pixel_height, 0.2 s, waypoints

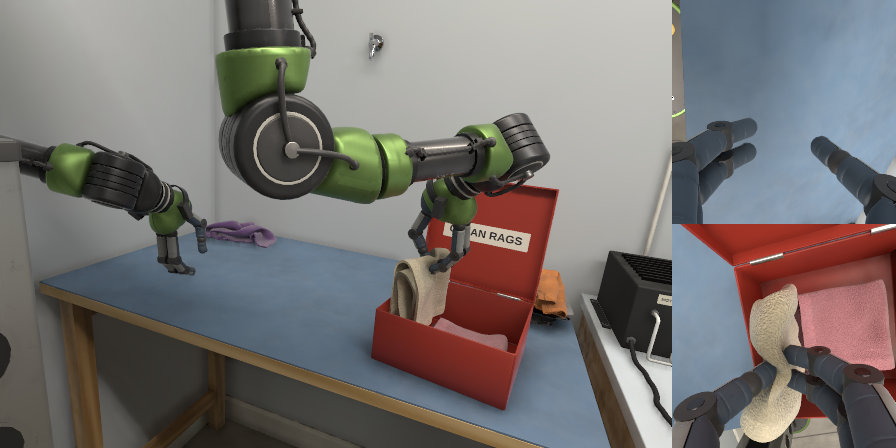R 187 230 669, -3 97 23, 80 16 -58, 2, tips 0 -11 143, 12 8 145, -12 7 146. L -265 289 768, 23 90 38, 25 -43 87, 44, tips 0 31 145, 12 -30 146, -12 -30 146. Base. Camera 397, 2 25 97, 100 -7 0

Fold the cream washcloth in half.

R396218230503502500498t500521489i500483493m500481490 L192256109500500500501t500500500i500500500m500500500 B500500500
